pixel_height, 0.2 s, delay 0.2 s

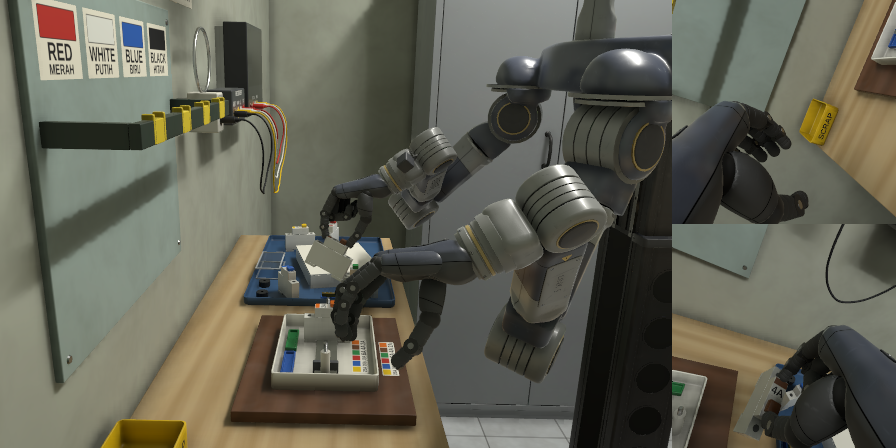R 9 304 1023, -31 94 -14, -92 -26 29, 22, tips 15 20 124, 15 69 125, 6 45 62, -10 42 56, -22 41 51. L 48 286 558, -42 86 -27, 84 26 -47, 46, tips 15 -16 124, 21 -77 125, 4 -78 125, -12 -78 122, -27 -80 109. Base. Camera 483, 1 26 96, 100 -2 0

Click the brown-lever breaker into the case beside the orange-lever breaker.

R331247185513479478485t502517497i502483496m500500500r499500501l500500500 L375342197500500500500t500500500i500501500m500501500r500500500l500500500
